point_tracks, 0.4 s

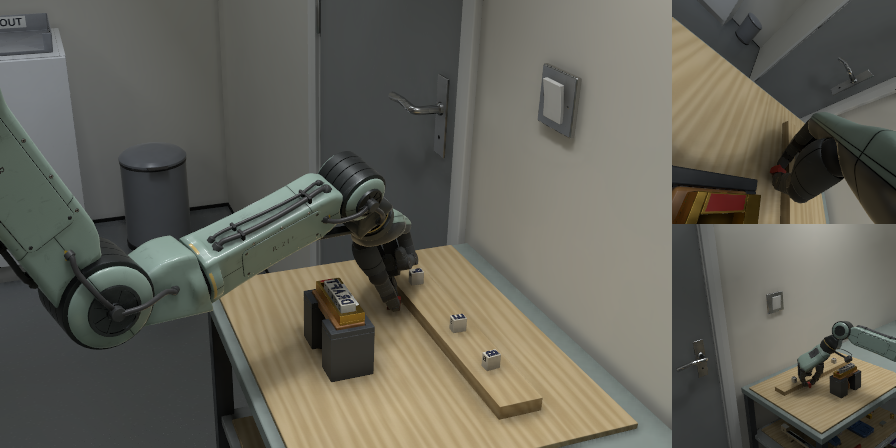R 84 106 1292, 31 87 37, 11 -42 90, 0, tips 19 42 148, 22 69 149, 8 53 81, -13 48 73. Base. Camera 676, 1 -91 -42
0: (367.4, 223.5, 1.248)
1: (390.9, 297.2, 1.283)
2: (391.6, 290.6, 1.301)
3: (0.019, 0.042, 0.148)
4: (0.022, 0.069, 0.149)
5: (0.008, 0.053, 0.081)
6: (-0.013, 0.048, 0.073)
base: (0.000, 0.000, 0.000)

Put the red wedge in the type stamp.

0: (352.1, 225.2, 1.238)
1: (376.3, 299.1, 1.275)
2: (376.4, 292.3, 1.293)
3: (0.021, 0.051, 0.145)
4: (0.023, 0.062, 0.147)
5: (0.008, 0.053, 0.077)
6: (-0.013, 0.050, 0.069)
